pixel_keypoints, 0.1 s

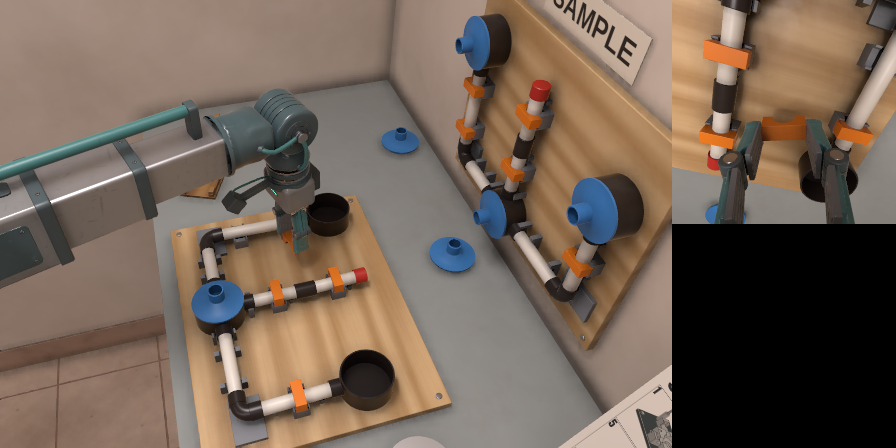R -72 17 976, -1 69 72, -57 -60 57, 39. Base. Camera 1662, 1 -69 -72

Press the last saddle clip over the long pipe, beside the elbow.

R409407535420503534413474530 B500500500
